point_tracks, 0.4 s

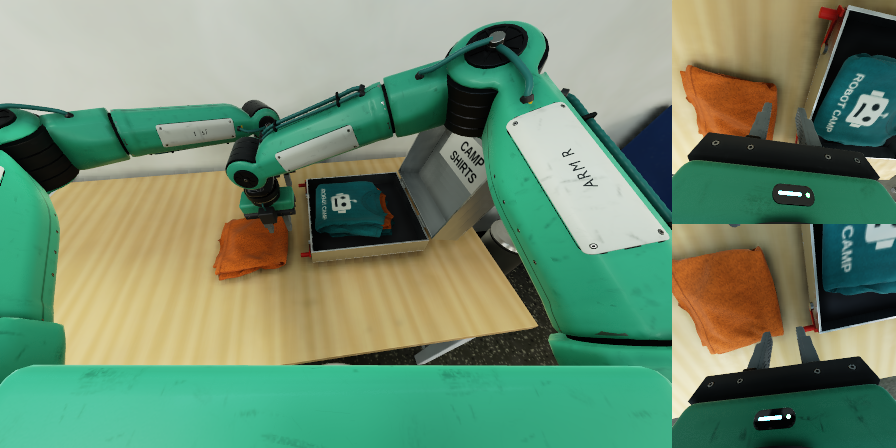R -144 7 578, 5 56 83, 99 -11 1, 36. L -160 -99 668, 6 67 74, 99 -11 2, 36. Base. Head 0 50. Camera 583, 0 -64 -77
0: (264.7, 194.9, 0.478)
1: (268.3, 226.9, 0.577)
2: (290.0, 224.5, 0.578)
10: (270.1, 153.6, 0.579)
11: (290.6, 188.7, 0.668)
12: (271.8, 190.8, 0.667)
base: (0.000, 0.000, 0.000)
head: (0.002, 0.874)

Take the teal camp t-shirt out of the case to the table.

0: (261.7, 182.8, 0.494)
1: (278.7, 215.5, 0.595)
2: (297.8, 209.9, 0.583)
10: (269.1, 143.8, 0.597)
11: (298.5, 175.5, 0.677)
12: (281.9, 181.1, 0.688)
